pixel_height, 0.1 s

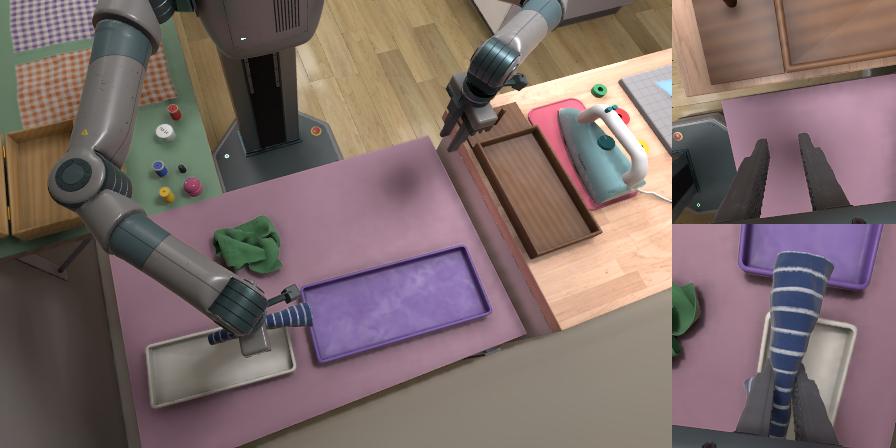R -111 907 113, 0 100 0, 28 0 -96, 17. L 327 845 556, 0 100 0, 33 0 -94, 34. Base. Camera 1019, 5 93 36, 100 -6 0

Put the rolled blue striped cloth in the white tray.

R233349111499501500491 B500500500
